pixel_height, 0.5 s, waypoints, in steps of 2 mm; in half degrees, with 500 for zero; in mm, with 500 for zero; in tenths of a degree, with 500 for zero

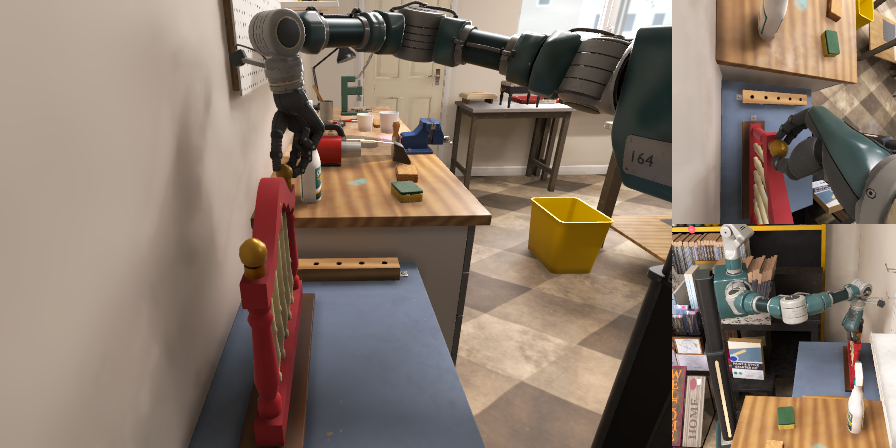R -97 202 712, -23 88 -41, 52 46 72, 25, tips 15 27 124, 25 67 126, 6 68 126, -10 43 56, -22 42 51. Base. Camera 1295, -1 41 91, 100 1 0

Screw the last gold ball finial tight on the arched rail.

R283166546499448500516t500492500i499509499m500508499r500499503l500499503 B500500500
